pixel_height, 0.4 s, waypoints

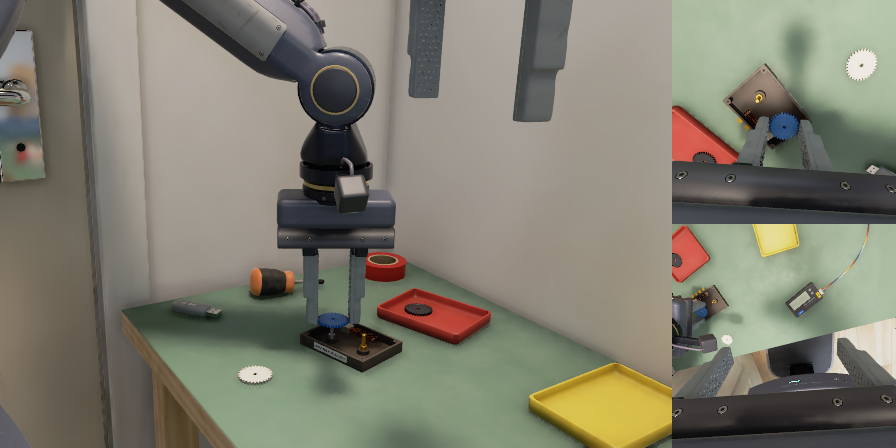R 88 39 439, 0 100 0, 39 0 -92, 110. L 6 280 634, 1 100 1, -100 1 -6, 31. Camera 319, 1 29 96, 100 -3 0

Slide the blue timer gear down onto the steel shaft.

R470089279500500500500 L331310036500499500490
